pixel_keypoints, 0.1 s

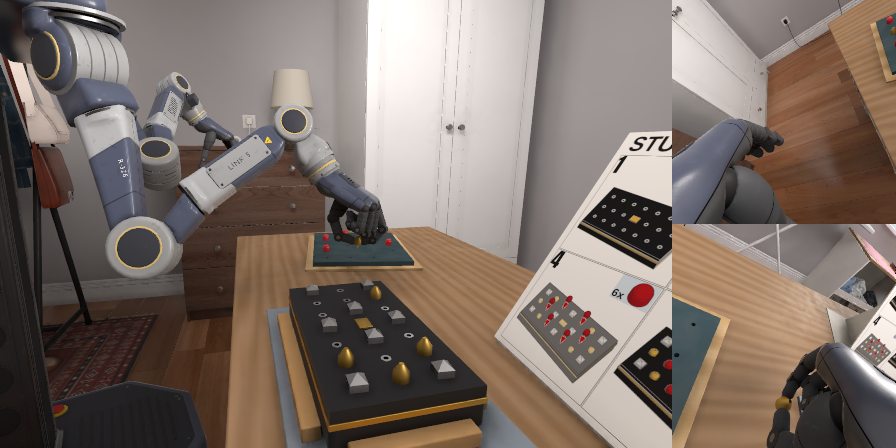R 39 42 663, 0 98 21, 97 5 -24, 3, tips 18 33 106, 18 59 107, 6 45 64, -10 42 58, -22 41 52. L -336 -175 1092, 1 98 20, -85 11 -51, 96, tips 15 12 123, 21 -106 124, 4 -106 125, -13 -107 122, -28 -104 102. Base. Camera 248, 0 -98 -21

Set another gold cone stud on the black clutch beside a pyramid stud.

R513432416507540417518542419t500502498i501496498m500500500r500500500l500500500 L383348500 B500500500
